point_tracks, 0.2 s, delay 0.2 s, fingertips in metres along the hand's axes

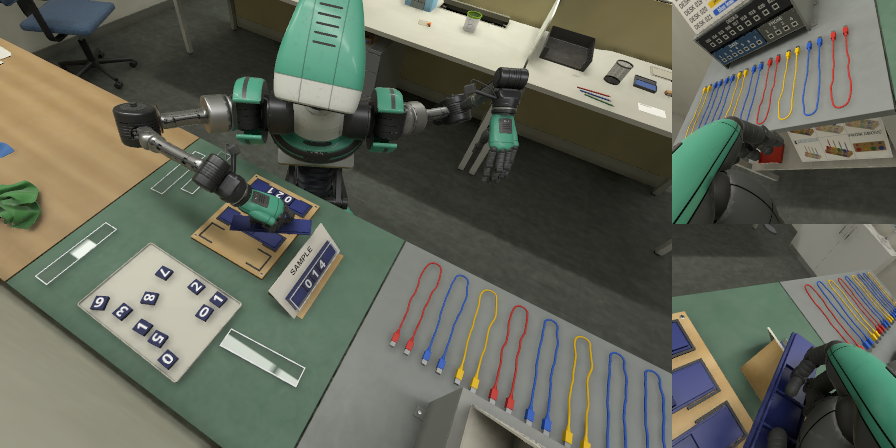R -164 1 844, -7 57 82, 100 7 4, 20, tips 17 22 107, 18 68 108, 6 45 62, -10 43 56, -22 42 51. L 408 -169 920, -9 59 80, -1 -81 59, 96, tips 15 12 123, 21 -106 124, 4 -106 125, -13 -107 122, -28 -104 102. Base. Camera 821, 9 -59 -81
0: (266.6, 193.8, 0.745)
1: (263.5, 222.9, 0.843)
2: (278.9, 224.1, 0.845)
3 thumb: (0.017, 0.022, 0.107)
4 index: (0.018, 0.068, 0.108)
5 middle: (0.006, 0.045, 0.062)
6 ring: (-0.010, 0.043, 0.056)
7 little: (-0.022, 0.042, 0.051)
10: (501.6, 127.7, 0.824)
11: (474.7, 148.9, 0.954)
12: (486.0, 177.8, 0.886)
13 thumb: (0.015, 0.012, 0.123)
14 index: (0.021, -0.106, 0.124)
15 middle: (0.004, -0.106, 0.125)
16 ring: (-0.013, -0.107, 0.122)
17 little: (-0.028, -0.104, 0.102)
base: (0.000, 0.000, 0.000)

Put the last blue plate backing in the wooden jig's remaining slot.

0: (225.9, 205.3, 0.777)
1: (231.7, 230.2, 0.879)
2: (239.3, 234.0, 0.874)
3 thumb: (0.017, 0.031, 0.103)
4 index: (0.019, 0.058, 0.103)
5 middle: (0.006, 0.045, 0.063)
6 ring: (-0.010, 0.042, 0.056)
7 little: (-0.021, 0.041, 0.052)
10: (501.6, 127.8, 0.824)
11: (474.7, 149.0, 0.955)
12: (485.9, 177.9, 0.886)
